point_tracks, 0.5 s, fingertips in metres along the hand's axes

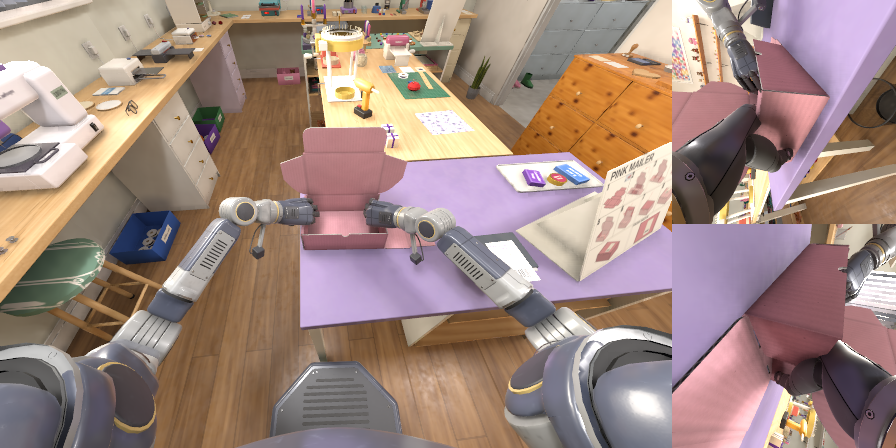R 129 -34 730, 6 -25 97, -100 2 6, 0, tips 15 37 124, 21 52 125, 4 50 125, -12 49 121, -27 49 109. L -94 -17 713, 9 0 100, -100 2 9, 3, tips 14 -37 124, 19 -55 125, 4 -56 124, -12 -56 122, -28 -57 109. Base. Head -2 51. Camera 1373, 0 -62 -78
0: (379.6, 221.8, 0.614)
1: (377.7, 212.5, 0.729)
2: (371.5, 212.7, 0.731)
3 thumb: (0.015, 0.037, 0.124)
4 index: (0.021, 0.052, 0.125)
5 middle: (0.004, 0.050, 0.125)
6 ring: (-0.012, 0.049, 0.121)
7 little: (-0.027, 0.049, 0.109)
10: (295.7, 216.6, 0.594)
11: (302.0, 217.7, 0.714)
12: (309.2, 217.5, 0.712)
13 thumb: (0.014, -0.037, 0.124)
14 index: (0.019, -0.055, 0.125)
15 middle: (0.004, -0.056, 0.124)
16 ring: (-0.012, -0.056, 0.122)
17 little: (-0.028, -0.057, 0.109)
base: (0.000, 0.000, 0.000)
head: (-0.027, 0.896)

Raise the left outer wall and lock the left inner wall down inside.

0: (379.3, 223.7, 0.619)
1: (377.1, 213.5, 0.734)
2: (371.0, 213.7, 0.735)
3 thumb: (0.015, 0.047, 0.121)
4 index: (0.020, 0.047, 0.123)
5 middle: (0.004, 0.048, 0.124)
6 ring: (-0.012, 0.048, 0.121)
10: (294.7, 218.2, 0.595)
11: (302.1, 217.4, 0.715)
12: (308.3, 217.3, 0.713)
13 thumb: (0.019, -0.072, 0.106)
14 index: (0.020, -0.037, 0.117)
15 middle: (0.005, -0.048, 0.121)
16 ring: (-0.012, -0.052, 0.120)
17 little: (-0.027, -0.055, 0.108)
